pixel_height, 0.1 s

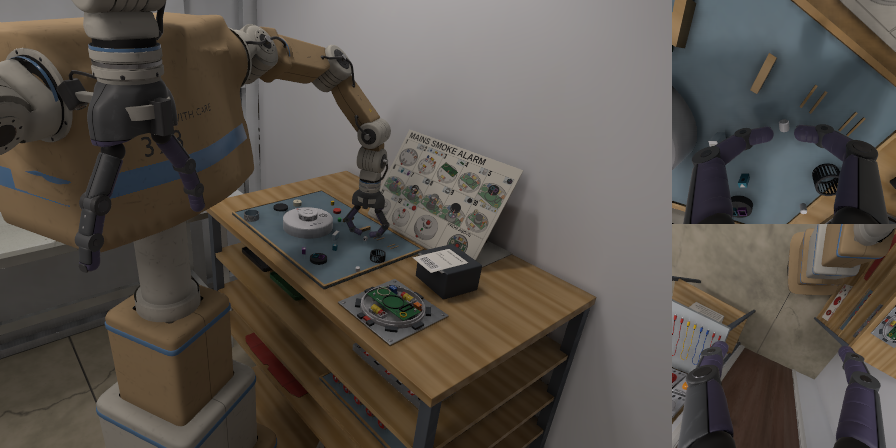R -181 243 463, 0 100 0, 44 0 90, 126, tips 0 -74 146, 0 74 147. L 116 685 1288, 0 100 -1, 95 0 -32, 21, tips 0 19 130, 0 -19 130. Base. Camera 707, 2 45 89, 100 -5 0

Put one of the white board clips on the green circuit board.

R149224464i500500500 L364237016500497500499t500500500i500500500 B500500500
